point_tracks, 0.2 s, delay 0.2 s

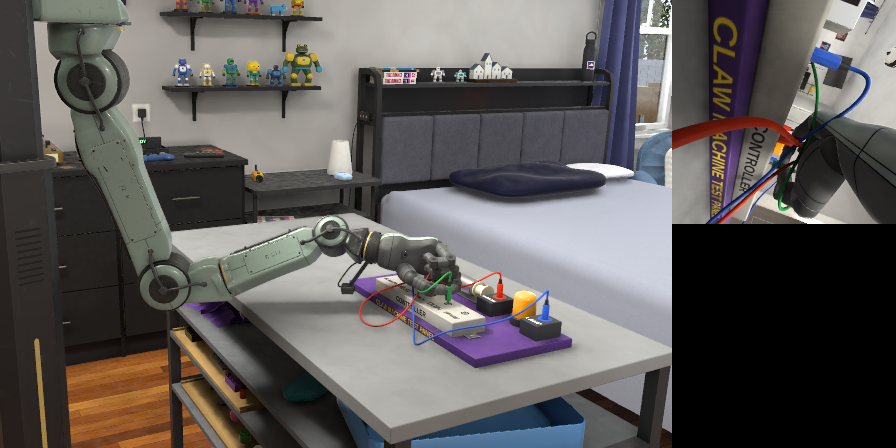R 220 127 1407, 56 49 -67, 82 -21 53, 0, tips 20 42 129, 26 65 132, 8 54 76, -14 52 68. Base. Camera 536, 2 -97 -24
0: (411.5, 257.1, 1.488)
1: (447.2, 291.2, 1.402)
2: (454.9, 288.5, 1.412)
3: (0.020, 0.042, 0.129)
4: (0.026, 0.065, 0.132)
5: (0.008, 0.054, 0.076)
6: (-0.014, 0.052, 0.068)
base: (0.000, 0.000, 0.000)

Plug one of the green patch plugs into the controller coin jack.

0: (412.1, 258.5, 1.489)
1: (447.5, 292.6, 1.402)
2: (455.3, 289.9, 1.413)
3: (0.024, 0.059, 0.121)
4: (0.028, 0.049, 0.122)
5: (0.008, 0.055, 0.075)
